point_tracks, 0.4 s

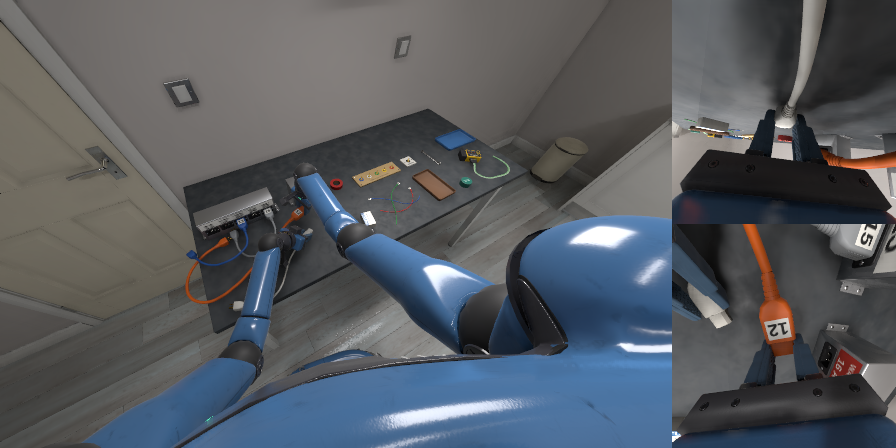R -136 -64 939, -15 45 88, -75 -63 19, 28. L -123 45 907, 36 -9 93, -86 -41 30, 27. Camera 779, 0 -59 -81
0: (303.5, 191.3, 0.834)
1: (306.8, 211.3, 0.934)
2: (298.6, 204.3, 0.944)
10: (288.0, 238.7, 0.795)
11: (299.8, 231.6, 0.914)
12: (309.4, 236.5, 0.900)

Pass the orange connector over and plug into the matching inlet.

0: (303.4, 191.1, 0.833)
1: (304.3, 209.2, 0.937)
2: (300.9, 206.3, 0.941)
10: (286.8, 238.3, 0.788)
11: (296.1, 229.8, 0.910)
12: (311.2, 237.6, 0.888)
